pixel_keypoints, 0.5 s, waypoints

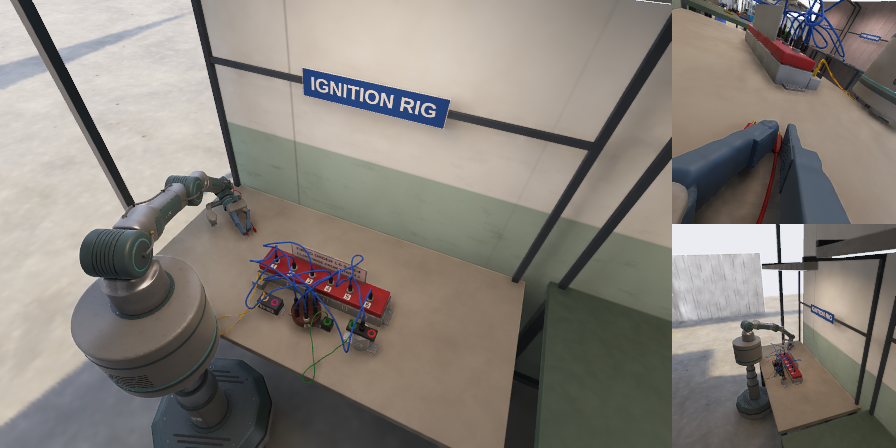R -393 32 1584, 51 81 -30, -82 34 -46, 9. Base. Camera 1179, 2 -70 -71

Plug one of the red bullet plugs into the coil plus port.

R397477500411509499407511502 B500500500
